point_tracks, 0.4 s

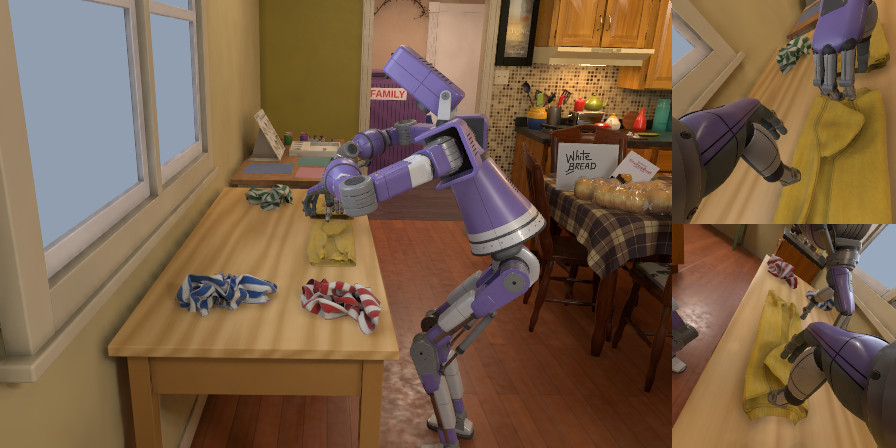R 25 -60 2077, -4 97 26, -26 24 -94, 56, tips 15 12 124, 21 82 125, 4 84 125, -12 83 122. L -56 -31 1930, -6 94 33, 67 28 -69, 59, tips 15 -9 124, 21 -83 125, 4 -83 125, -12 -85 122. Base. Camera 1450, 2 -95 -30
0: (343.2, 175.1, 2.046)
1: (344.3, 204.7, 2.112)
2: (339.2, 209.0, 2.041)
3: (0.015, 0.012, 0.124)
4: (0.021, 0.082, 0.125)
5: (0.004, 0.084, 0.125)
6: (-0.012, 0.083, 0.122)
10: (320.6, 180.7, 1.890)
11: (326.5, 217.2, 1.903)
12: (311.7, 211.0, 1.957)
13: (0.015, -0.009, 0.124)
14: (0.021, -0.083, 0.125)
15: (0.004, -0.083, 0.125)
16: (-0.012, -0.085, 0.122)
base: (0.000, 0.000, 0.000)

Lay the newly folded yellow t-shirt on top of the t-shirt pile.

0: (346.3, 175.3, 2.061)
1: (346.5, 205.1, 2.120)
2: (343.6, 208.6, 2.062)
3: (0.015, 0.020, 0.124)
4: (0.021, 0.075, 0.125)
5: (0.004, 0.078, 0.125)
6: (-0.012, 0.076, 0.122)
10: (317.7, 177.4, 1.958)
11: (320.5, 212.5, 1.972)
12: (312.9, 206.8, 2.027)
13: (0.015, -0.015, 0.124)
14: (0.021, -0.075, 0.125)
15: (0.004, -0.075, 0.125)
16: (-0.012, -0.077, 0.122)
